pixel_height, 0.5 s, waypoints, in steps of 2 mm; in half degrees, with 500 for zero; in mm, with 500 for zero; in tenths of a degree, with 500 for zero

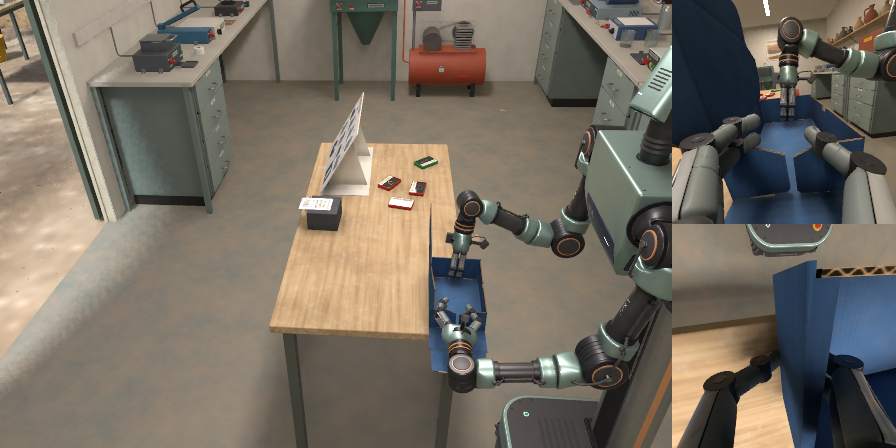R 329 1138 1378, -16 97 -19, -12 -21 -97, 3, tips 0 -10 143, 12 11 144, -12 11 144. L 296 1072 1154, 13 -1 99, 98 16 -13, 48, tips 0 31 145, 12 -34 147, -12 -33 146. Base. Camera 1955, -2 56 83, 100 4 0

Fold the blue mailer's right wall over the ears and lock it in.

R452275403504500498497t500520489i500486494m500484493 L456309437499500499504t500503500i500500500m500499501 B500500500
